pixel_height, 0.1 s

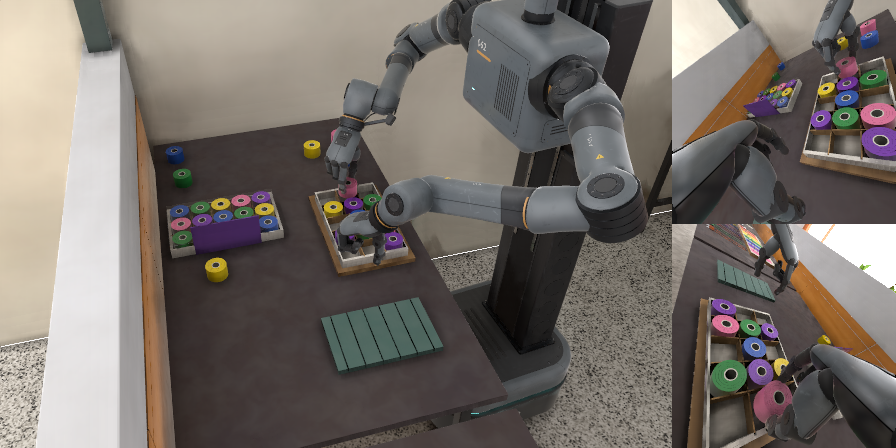R 12 924 1256, 0 100 1, -50 1 -87, 27, tips 16 15 123, 26 73 125, 6 45 63, -14 43 56. L 41 893 957, 0 100 -1, 87 -1 -50, 41, tips 17 -7 123, 27 -85 125, 6 -44 75, -13 -40 67. Base. Camera 997, -1 65 76, 100 1 0

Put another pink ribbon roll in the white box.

R344185058500500500485t502512498i499488498m500500501r500500500 L359252104500500500499t500500500i500500500m500500500r500500500 B500500500
